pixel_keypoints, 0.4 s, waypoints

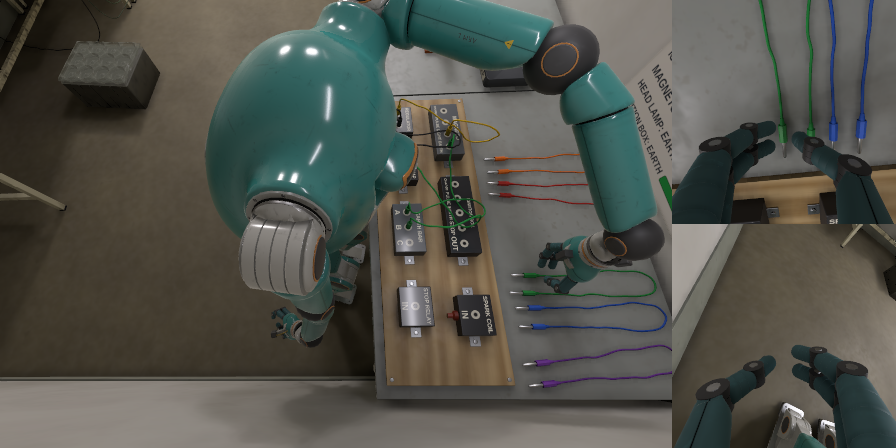R -213 354 1184, -59 5 81, -17 -98 -7, 17, tips 0 -18 145, 12 16 146, -12 16 146. L 481 108 728, 5 36 93, -16 92 -35, 17, tips 0 17 145, 12 -17 146, -12 -17 146. Base. Camera 1580, -5 -36 -93

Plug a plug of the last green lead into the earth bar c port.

R457652500442651500441633500t500500500i500500501m500500501 L730553550702586541698559544t500500500i500500500m500500500 B500500500
